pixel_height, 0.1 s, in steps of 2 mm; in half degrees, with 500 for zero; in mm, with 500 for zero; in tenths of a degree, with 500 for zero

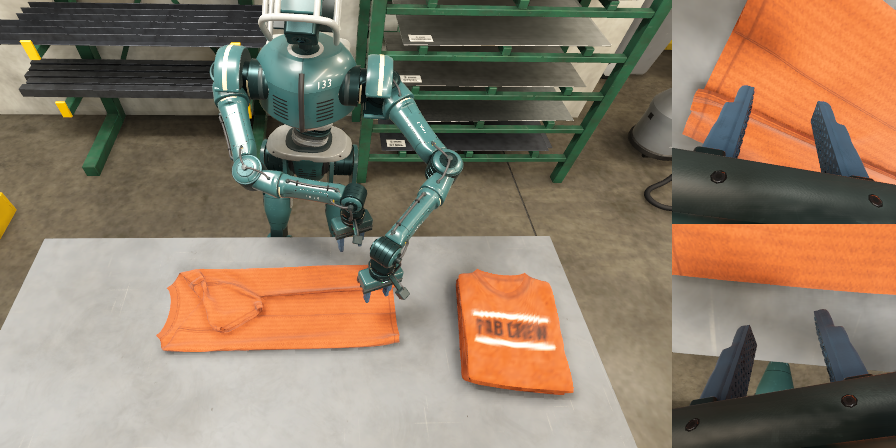R 72 1062 759, 0 100 -2, -93 0 -36, 48. L 142 1064 591, -1 100 0, -93 -1 -36, 48. Base. Camera 1974, 2 79 62, 100 -3 0

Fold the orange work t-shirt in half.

R349244456500500500500 L375294455 B496531477
